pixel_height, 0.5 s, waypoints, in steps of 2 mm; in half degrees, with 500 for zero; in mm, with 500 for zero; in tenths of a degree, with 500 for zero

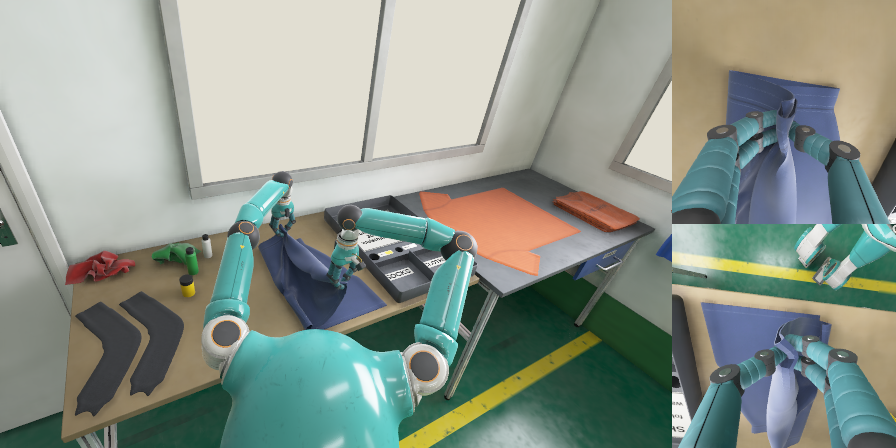R 80 754 815, -1 100 -1, -79 -1 -62, 0, tips 0 -5 142, 12 8 145, -12 7 145. L -142 826 1165, 0 100 9, 82 -5 57, 1, tips 0 7 143, 12 -11 145, -12 -11 145. Base. Camera 1727, 5 55 83, 100 -8 0

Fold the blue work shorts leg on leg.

R341282486500500499500t500515492i500485494m500486493 L282231451500500500499t500484491i500515493m500515493 B502500500
